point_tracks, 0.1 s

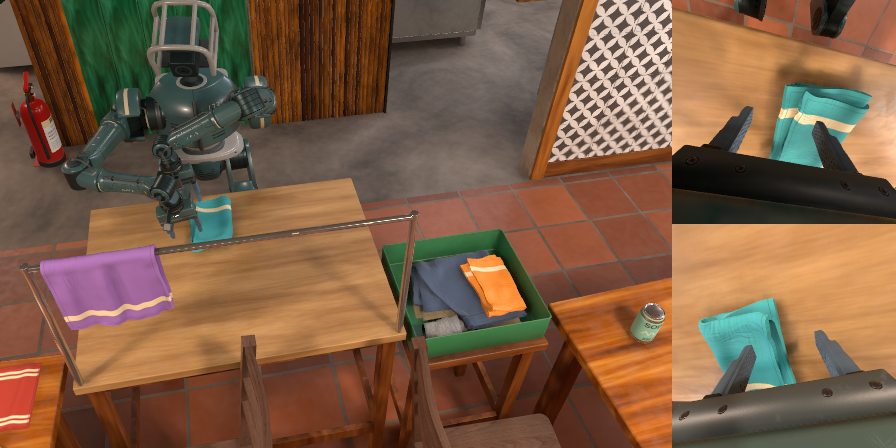R -469 21 1968, 11 60 79, -97 25 -5, 76. L -492 -77 2067, 20 77 61, 96 -26 2, 76. Base. Camera 2242, 1 -72 -69
0: (173.1, 206.1, 1.873)
1: (200.2, 225.9, 1.971)
2: (170.2, 233.6, 1.966)
10: (172.3, 169.6, 1.994)
11: (199.4, 195.8, 2.068)
12: (171.0, 203.4, 2.066)
base: (0.000, 0.000, 0.000)

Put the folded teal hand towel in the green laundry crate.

0: (175.5, 204.9, 1.871)
1: (203.2, 224.3, 1.969)
2: (173.4, 232.4, 1.965)
10: (174.6, 168.6, 1.993)
11: (202.3, 194.5, 2.066)
12: (174.1, 202.6, 2.065)
